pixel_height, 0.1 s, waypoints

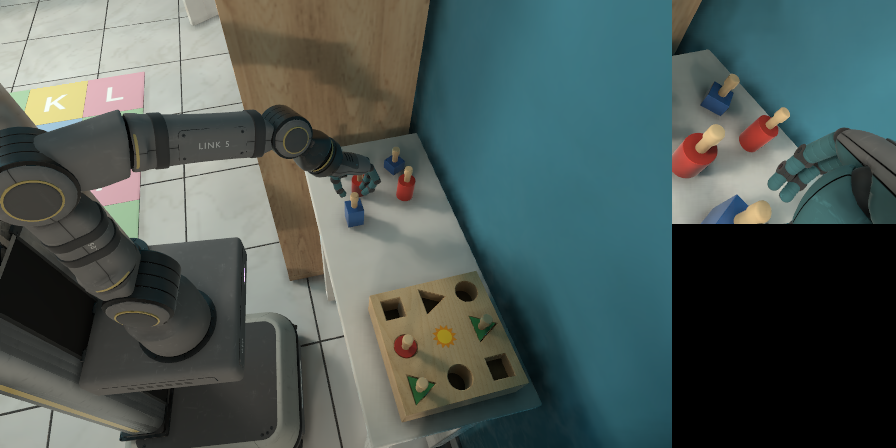R 16 624 484, 1 100 0, 97 -1 23, 27, tips 12 20 104, 20 59 106, 6 59 105. Base. Camera 725, -2 84 55, 100 3 0

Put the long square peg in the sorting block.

R353195084500499500482t500507500i500493500m500494500 B500500500
